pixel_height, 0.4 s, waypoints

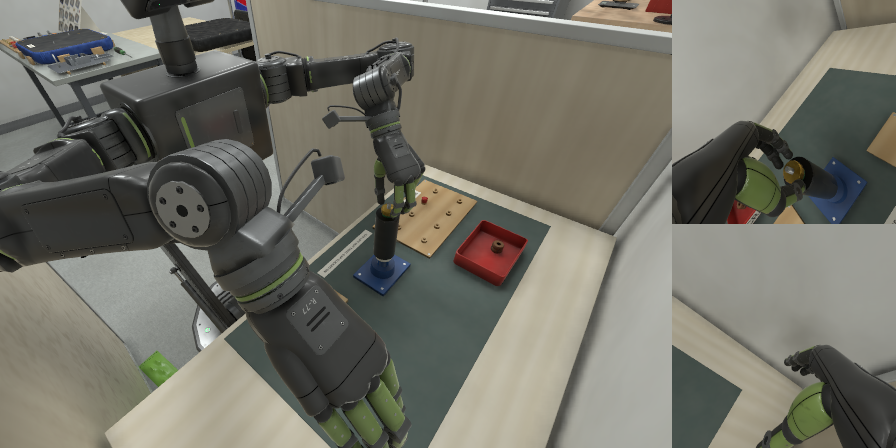R -1 335 131, 0 100 0, 77 0 -64, 96, tips 15 -12 123, 21 106 124, 4 106 125, -13 107 122, -28 104 102. L 99 430 520, 0 100 0, -47 0 88, 28, tips 23 -25 123, 24 -71 125, 5 -65 124, -10 -42 56, -22 -42 51. Base. Camera 645, -2 68 73, 100 3 0

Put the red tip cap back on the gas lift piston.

R343382310500500500500 L401189210500499500501t493500501i499503500m501497501r500502507l501502507 B500500500
